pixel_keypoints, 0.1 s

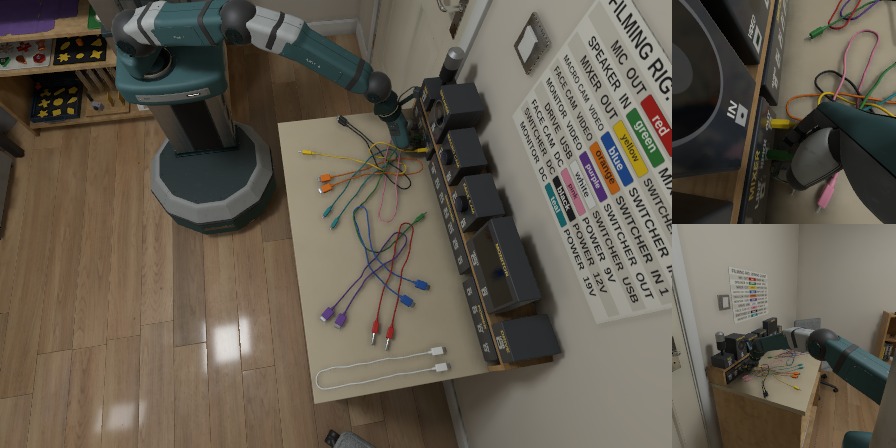R 241 -265 1154, 63 -16 76, -4 97 24, 5, tips 12 36 122, 16 67 126, 7 45 64. Base. Camera 996, 4 -38 -92

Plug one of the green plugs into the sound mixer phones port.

R554362489576355489575372490t502495502i499499500m500500506 B500500500
